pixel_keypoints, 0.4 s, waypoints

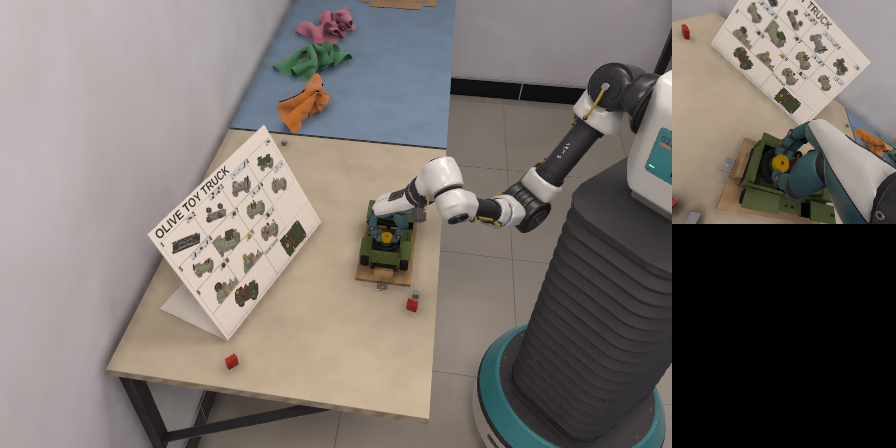R 119 28 1381, 2 72 69, -93 -24 27, 18, tips 15 30 124, 24 63 125, 7 64 125, -10 40 61, -21 40 55. Base. Camera 1877, -1 -72 -70

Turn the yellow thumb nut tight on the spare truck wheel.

R552459500559522498541512502t500497500i500502500m500502500r500500502l500500501 B500500500
